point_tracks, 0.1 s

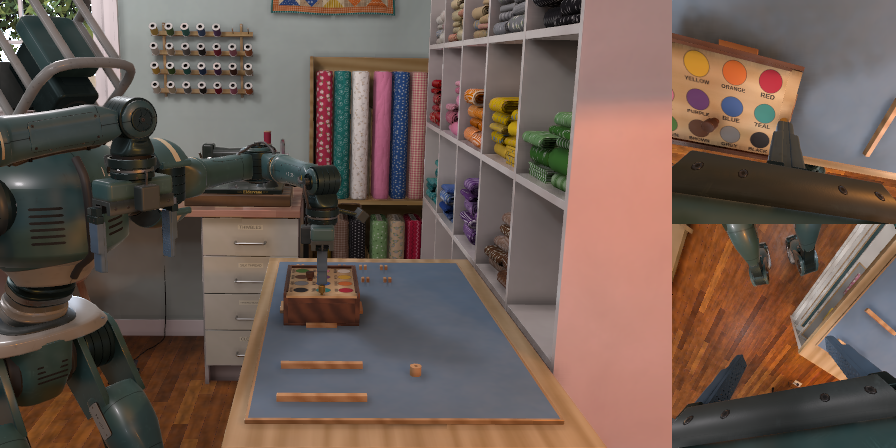R -303 49 1101, -1 98 22, 65 -16 74, 110. L -29 114 1531, -1 98 22, 2 22 -98, 0. Base. Camera 560, 1 -98 -22
0: (131.8, 176.9, 1.075)
1: (97.4, 263.4, 1.053)
2: (170.8, 247.1, 1.149)
10: (321.5, 221.5, 1.505)
11: (321.1, 278.2, 1.522)
12: (321.1, 275.5, 1.541)
base: (0.000, 0.000, 0.000)

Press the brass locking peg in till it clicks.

0: (131.9, 176.9, 1.075)
1: (97.4, 263.5, 1.053)
2: (170.8, 247.1, 1.149)
10: (321.5, 224.0, 1.506)
11: (321.1, 280.7, 1.523)
12: (321.0, 277.9, 1.542)
